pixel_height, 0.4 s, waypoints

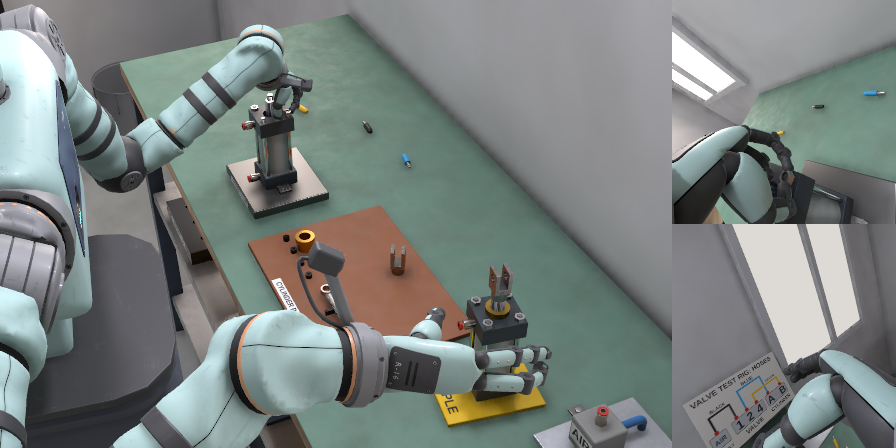R 113 576 564, 56 39 73, 80 -4 -59, 81, tips 13 -10 103, 18 89 104, 3 90 105. L -113 901 1452, 0 100 0, -19 0 -98, 0, tips 8 -29 91, 21 -45 92, 6 -37 59. Base. Camera 1066, -2 62 78, 100 3 0

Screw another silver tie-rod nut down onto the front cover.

R485335491500500500500 L286114165500501500506t500504500i501494500m500500500
